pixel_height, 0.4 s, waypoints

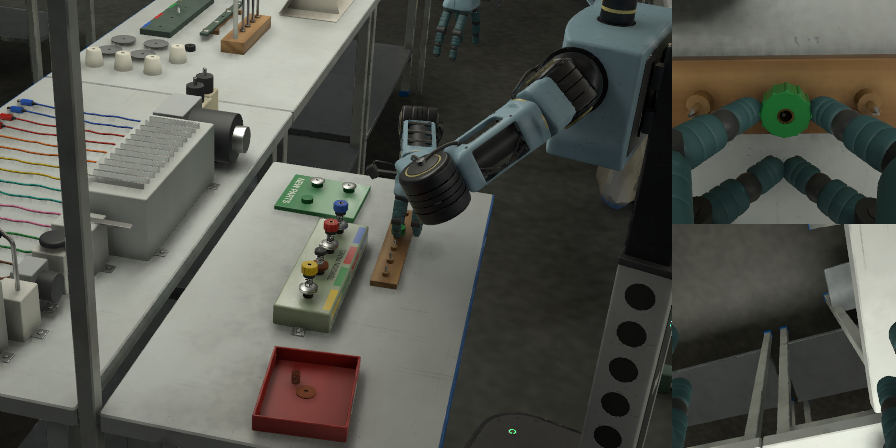R 303 696 2149, 0 100 0, -48 0 -88, 112, tips 19 -66 131, 19 66 131, -19 66 131, -19 -66 131. L 195 945 1758, 0 100 0, 22 0 97, 24, tips 19 21 131, 19 -20 131, -19 -7 127, -19 7 127. Base. Camera 981, 3 47 88, 100 -6 0

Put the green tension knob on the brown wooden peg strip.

R456044284500500500500 L408219055500500501510t499502500i500497500m500488503r500512503 B500500500
